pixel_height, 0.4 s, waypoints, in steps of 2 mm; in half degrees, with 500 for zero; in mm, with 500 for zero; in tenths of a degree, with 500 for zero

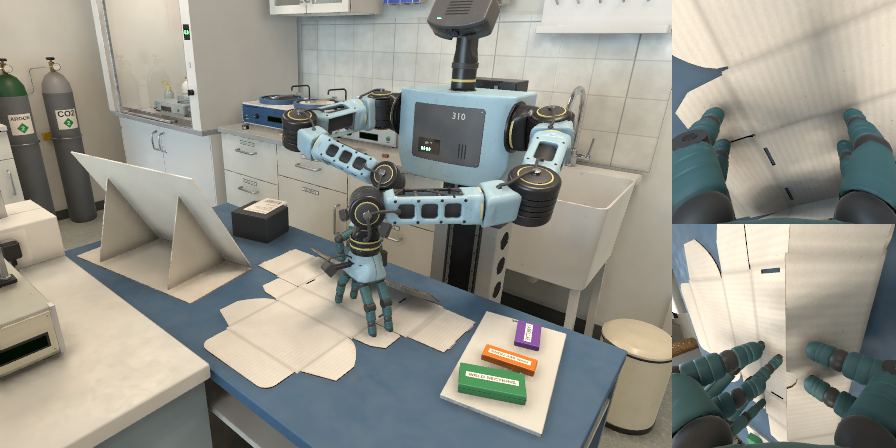R 37 482 920, -37 82 -43, 55 57 61, 34, tips 19 -25 110, 19 25 110, -19 26 110, -19 -25 110. L 56 512 801, -1 100 -1, -48 0 88, 112, tips 18 66 131, 19 -66 131, -19 -67 131, -19 66 131. Base. Camera 1407, 0 38 93, 100 -1 0

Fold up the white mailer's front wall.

R343271458501501501501t500501500i500500500m500502501r500500501 L363314441501501499490t499498500i500503502m500506501r500495502 B500500500
